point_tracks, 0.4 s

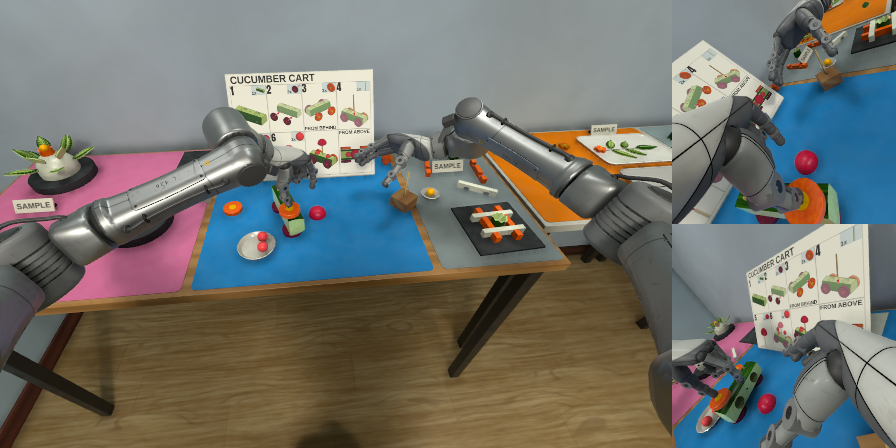R 87 -138 735, -78 62 3, -46 -60 65, 104, tips 9 -10 133, 24 110 136, 7 112 135, -11 113 131. L -83 -74 718, 11 69 72, -63 61 -48, 40, tips 12 -12 134, 16 -89 135, 7 -47 80, -11 -43 71. Base. Camera 556, 0 -71 -71
0: (409.5, 135.5, 0.731)
1: (385.2, 179.6, 0.694)
2: (358.0, 155.1, 0.775)
3: (0.009, -0.010, 0.133)
4: (0.024, 0.110, 0.136)
5: (0.007, 0.112, 0.135)
6: (-0.011, 0.113, 0.131)
10: (289.2, 148.5, 0.632)
11: (291.4, 199.1, 0.703)
12: (308.6, 185.1, 0.732)
13: (0.012, -0.012, 0.134)
14: (0.016, -0.089, 0.135)
15: (0.007, -0.047, 0.080)
16: (-0.011, -0.043, 0.071)
base: (0.000, 0.000, 0.000)

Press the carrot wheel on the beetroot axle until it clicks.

0: (409.5, 135.6, 0.731)
1: (385.1, 179.6, 0.694)
2: (358.0, 155.1, 0.775)
4: (0.024, 0.112, 0.136)
6: (-0.012, 0.113, 0.131)
10: (289.8, 152.5, 0.638)
11: (292.0, 202.2, 0.709)
12: (309.0, 188.2, 0.738)
13: (0.012, -0.012, 0.133)
14: (0.017, -0.090, 0.135)
15: (0.007, -0.047, 0.079)
